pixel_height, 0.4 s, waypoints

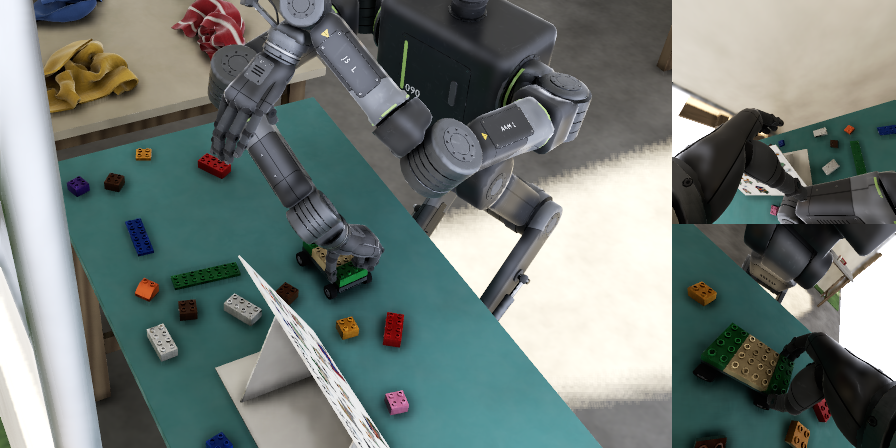R 131 1288 1229, 0 100 0, 83 0 55, 58, tips 15 11 124, 23 84 125, 6 84 125, -10 43 56, -22 42 51. L -65 943 1181, 0 100 0, 68 0 73, 96, tips 15 12 123, 21 -106 124, 4 -106 125, -13 -107 122, -28 -104 102. Base. Camera 1341, 6 69 72, 100 -8 0

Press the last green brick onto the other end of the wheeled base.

R348271046500500500485t502526496i499487499m500487498r500500500l500500500 L245133397500500500500 B500500500
